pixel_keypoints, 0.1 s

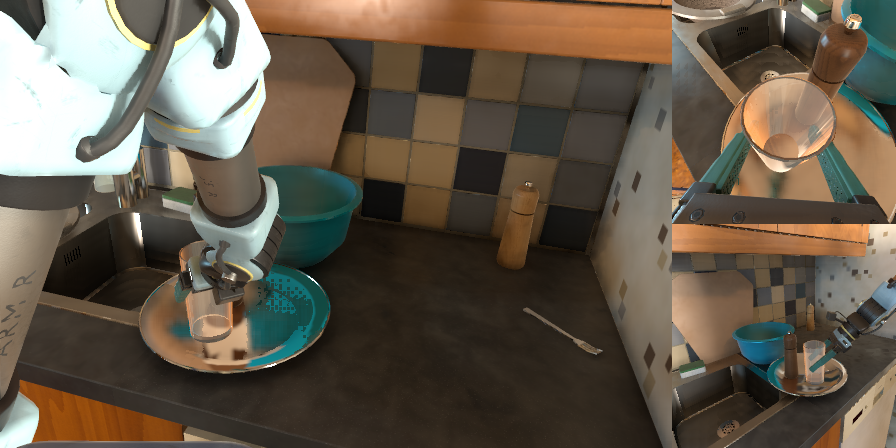R -190 96 731, -39 32 86, 87 -17 46, 68. Camera 504, 5 -90 -44

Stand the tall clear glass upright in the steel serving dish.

R387565499344604502396586496
